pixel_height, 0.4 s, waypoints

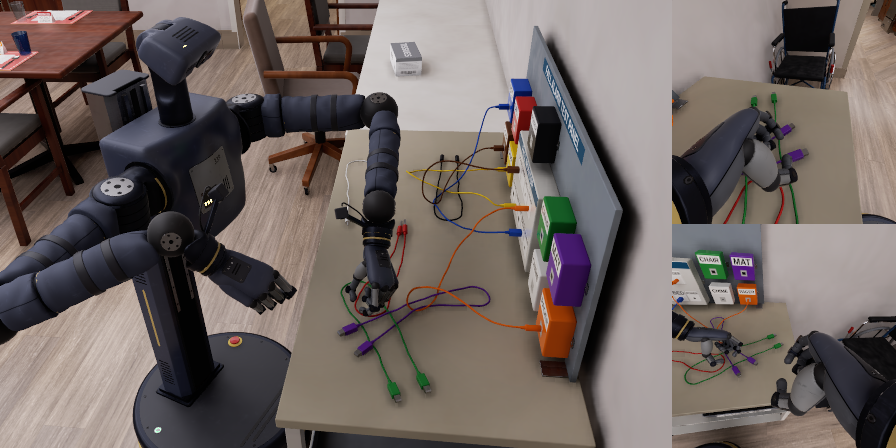R -137 717 828, 26 86 43, 85 0 -52, 14, tips 17 26 106, 17 67 108, 7 43 75, -10 40 66, -21 39 60. L 9 883 958, -46 86 -22, -44 -1 90, 14, tips 17 -26 107, 18 -68 108, 6 -44 74, -10 -40 66, -21 -39 59. Base. Camera 941, -2 57 82, 100 4 0

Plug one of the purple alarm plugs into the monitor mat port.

R274290225500500500499t500500500i499500500m500500500r500500500l500500500 L351331000501496495501t500500500m500500500r500500500l500500500
